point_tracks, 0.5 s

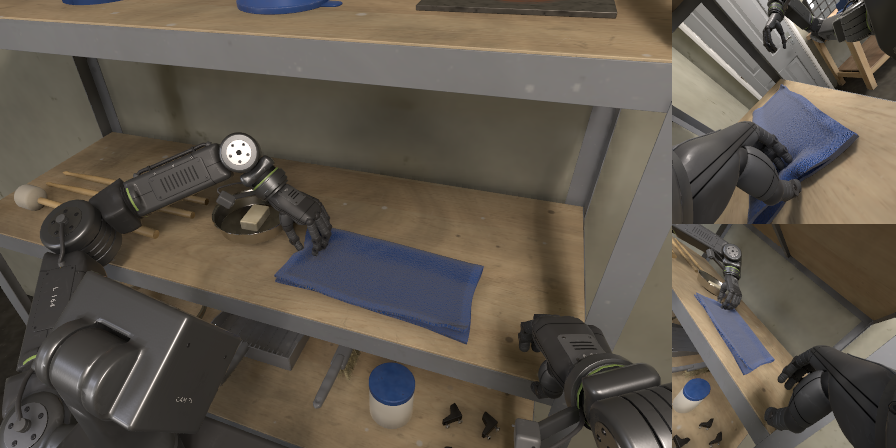R 219 156 526, 5 52 86, 0 -86 52, 32, tips 13 17 104, 17 62 105, 4 61 105, -10 62 102, -23 63 92. L -50 41 851, 18 82 54, -88 -11 46, 21, tips 12 -22 105, 18 -55 106, 3 -56 105, -10 -55 103, -23 -57 92. Camera 558, -5 -80 -60
0: (574.2, 329.0, 0.424)
1: (538.2, 388.8, 0.513)
2: (528.1, 341.1, 0.540)
3: (0.013, 0.017, 0.104)
4: (0.017, 0.062, 0.105)
5: (0.004, 0.061, 0.105)
6: (-0.010, 0.062, 0.102)
7: (-0.023, 0.063, 0.092)
10: (291.6, 188.4, 0.787)
11: (297.3, 244.6, 0.861)
12: (317.0, 247.7, 0.842)
13: (0.012, -0.022, 0.105)
14: (0.018, -0.055, 0.106)
15: (0.003, -0.056, 0.105)
16: (-0.010, -0.055, 0.103)
17: (-0.023, -0.057, 0.092)

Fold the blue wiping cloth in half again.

0: (574.9, 329.1, 0.424)
1: (538.8, 388.9, 0.513)
2: (528.6, 341.0, 0.540)
3: (0.013, 0.018, 0.104)
4: (0.017, 0.063, 0.105)
5: (0.003, 0.062, 0.105)
7: (-0.024, 0.063, 0.092)
10: (296.4, 191.2, 0.786)
11: (306.8, 248.2, 0.855)
12: (316.4, 249.7, 0.846)
13: (0.012, -0.030, 0.105)
14: (0.018, -0.043, 0.105)
15: (0.003, -0.046, 0.105)
16: (-0.011, -0.044, 0.102)
17: (-0.023, -0.045, 0.092)
